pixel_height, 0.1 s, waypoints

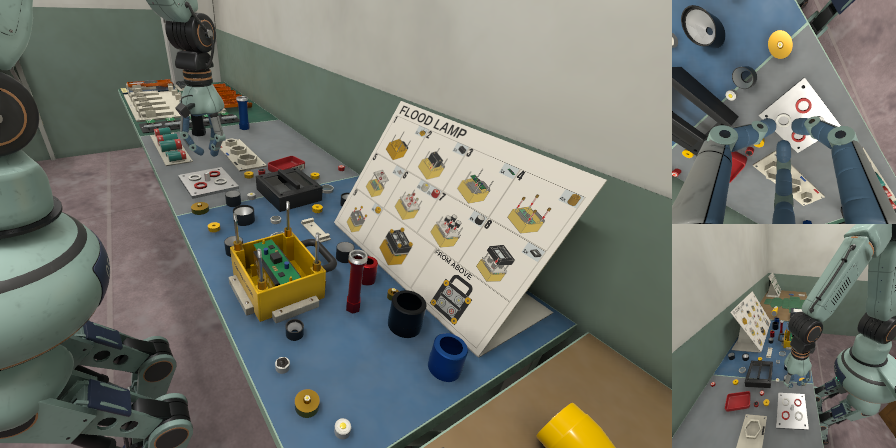R -291 343 858, 1 100 0, -80 1 60, 22, tips 0 -19 146, 16 9 146, -17 9 146. Base. Camera 459, 3 53 84, 100 -5 0

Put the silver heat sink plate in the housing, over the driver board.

R205154089501504495499t500500500i499499500m500499500 B500500500
